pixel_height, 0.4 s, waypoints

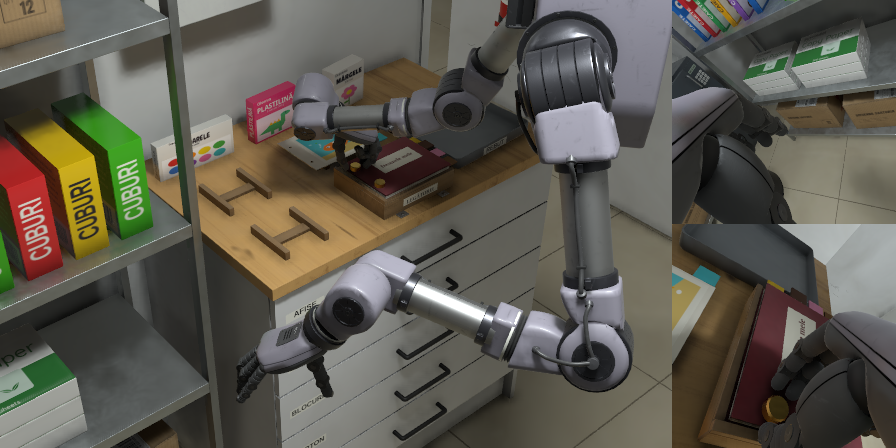R 37 1164 1806, -1 100 0, 91 1 43, 29, tips 15 25 124, 22 69 125, 5 69 125, -11 40 66, -27 38 60. L -74 1060 1041, 0 100 0, 98 0 -19, 96, tips 15 12 123, 26 -105 124, 5 -106 125, -16 -106 122, -40 -102 103. Base. Camera 1239, 0 59 81, 100 0 0

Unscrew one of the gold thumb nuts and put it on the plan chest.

R354162072500518499485t500507500i499490500m500492500r500500500l500500499 L287384179500500500500 B500500500
